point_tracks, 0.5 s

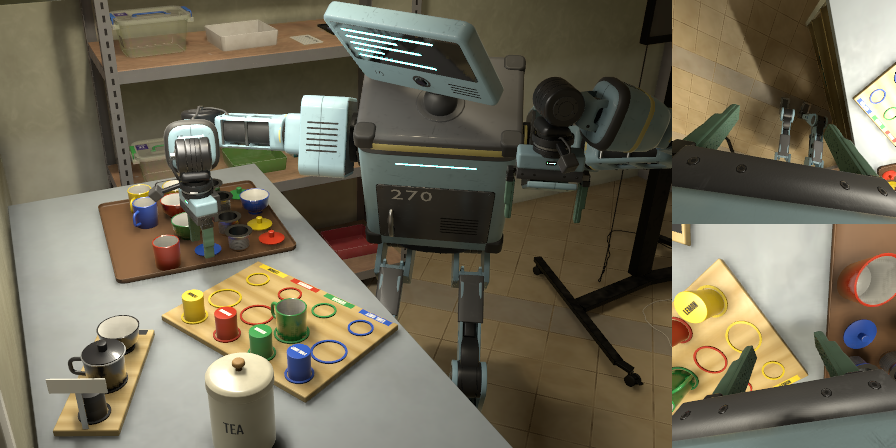R -292 43 1594, 0 89 46, -49 -40 77, 76. L 373 -21 1323, 0 88 47, -98 -8 16, 110. Base. Camera 1654, 0 -89 -46
0: (196.2, 192.7, 1.539)
1: (209.0, 252.1, 1.557)
2: (193.5, 233.6, 1.631)
10: (550.3, 149.8, 1.267)
11: (504.7, 208.9, 1.333)
12: (578.7, 214.3, 1.313)
base: (0.000, 0.000, 0.000)

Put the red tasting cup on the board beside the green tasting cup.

0: (164.2, 182.2, 1.614)
1: (179.0, 238.3, 1.636)
2: (160.6, 222.2, 1.704)
10: (550.4, 149.3, 1.267)
11: (504.8, 208.5, 1.332)
12: (578.8, 213.9, 1.312)
